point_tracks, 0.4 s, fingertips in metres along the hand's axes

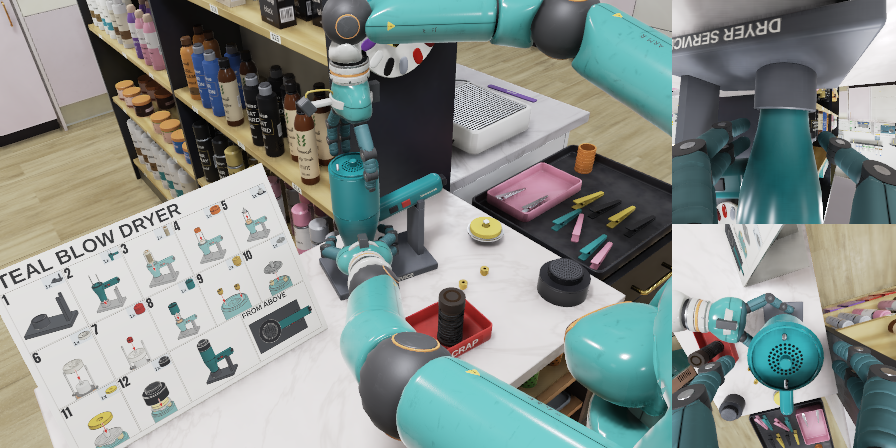R 30 -101 947, 6 80 60, -38 -54 75, 108, tips 0 -64 146, 12 61 147, -12 62 147. L 39 26 1040, -6 -29 96, -99 11 -3, 74, tips 0 46 145, 12 -45 147, -12 -45 147. Base. Camera 735, -8 -79 -60
0: (349.8, 93.8, 0.875)
1: (369.4, 180.5, 0.899)
2: (338.3, 144.6, 0.995)
3 thumb: (0.000, -0.064, 0.146)
4 index: (0.012, 0.061, 0.147)
5 middle: (-0.012, 0.062, 0.147)
10: (364.2, 260.7, 0.926)
11: (330.9, 240.4, 1.039)
12: (382.6, 234.5, 1.042)
13 thumb: (0.000, 0.046, 0.145)
14 index: (0.012, -0.045, 0.147)
15 middle: (-0.012, -0.045, 0.147)
base: (0.000, 0.000, 0.000)

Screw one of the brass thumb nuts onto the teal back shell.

0: (360.0, 62.7, 0.843)
1: (368.6, 150.8, 0.876)
2: (356.9, 120.9, 0.955)
3 thumb: (0.000, -0.053, 0.146)
4 index: (0.012, 0.042, 0.144)
5 middle: (-0.012, 0.044, 0.145)
10: (364.1, 260.6, 0.926)
11: (330.8, 240.4, 1.039)
12: (382.6, 234.4, 1.042)
13 thumb: (0.000, 0.047, 0.145)
